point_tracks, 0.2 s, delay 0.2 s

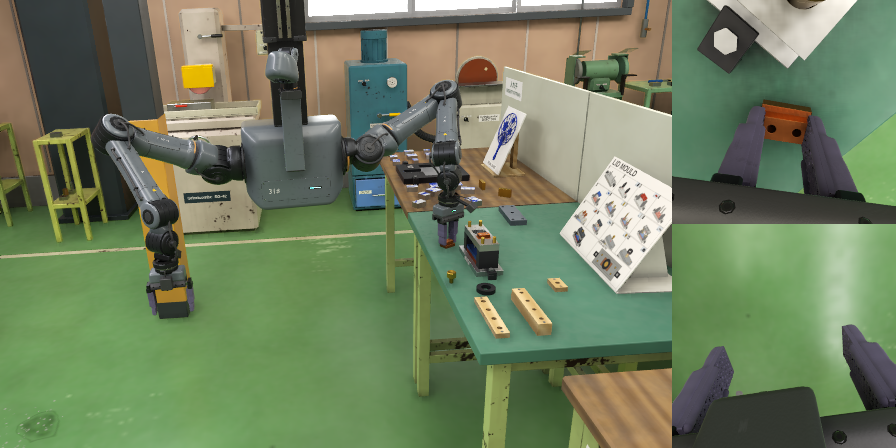R -469 241 1630, 4 93 36, -99 9 -11, 94. L 365 50 1850, 4 93 36, -84 23 -50, 33. Base. Camera 1574, -4 -93 -36
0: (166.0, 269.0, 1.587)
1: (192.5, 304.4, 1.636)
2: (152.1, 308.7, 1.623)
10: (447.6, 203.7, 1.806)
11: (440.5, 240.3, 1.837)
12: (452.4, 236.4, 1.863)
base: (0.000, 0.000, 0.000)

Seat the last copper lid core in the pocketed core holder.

10: (447.8, 193.0, 1.793)
11: (444.3, 228.8, 1.832)
12: (448.9, 227.4, 1.842)
